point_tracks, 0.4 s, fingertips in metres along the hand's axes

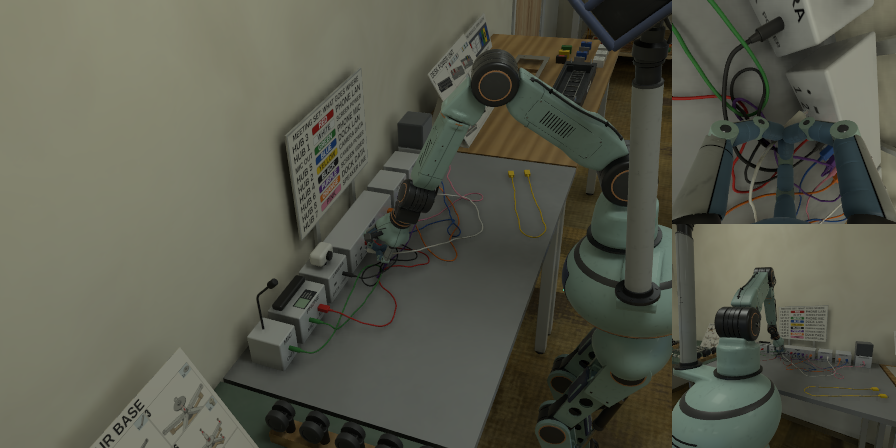R 114 77 1881, -33 58 75, -6 -80 59, 1, tips 0 -8 133, 6 4 129, -7 7 134. Base. Camera 1977, -9 -83 -55
0: (394.2, 225.9, 1.792)
1: (377.2, 254.3, 1.875)
2: (376.5, 248.1, 1.887)
3 thumb: (0.000, -0.008, 0.133)
4 index: (0.006, 0.004, 0.129)
5 middle: (-0.007, 0.007, 0.134)
base: (0.000, 0.000, 0.000)

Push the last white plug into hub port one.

0: (390.7, 233.2, 1.803)
1: (374.0, 260.7, 1.888)
2: (373.6, 254.6, 1.900)
3 thumb: (0.000, 0.001, 0.127)
4 index: (0.001, 0.001, 0.126)
5 middle: (0.004, -0.002, 0.125)
